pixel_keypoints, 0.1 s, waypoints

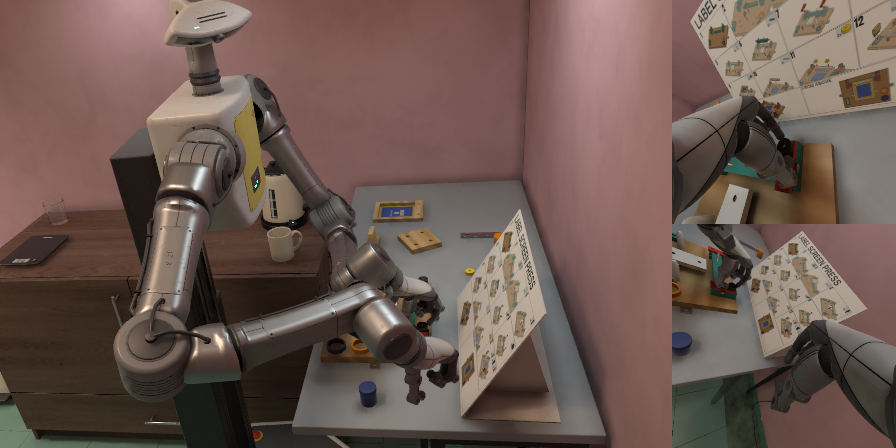R 170 303 1070, 11 89 45, 75 -37 54, 17, tips 16 27 122, 17 75 123, 7 47 80, -11 43 71. L 200 242 1389, 10 88 46, -92 26 -30, 17, tips 16 -28 122, 18 -74 123, 7 -47 80, -11 -44 71. Base. Camera 922, -11 -89 -45

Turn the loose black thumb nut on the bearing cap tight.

R590669499585756499599740499t501501500i500500500m500500500r500500500 L581589498579654500588649498t501492501i501508501m500500500r500500500 B500500500
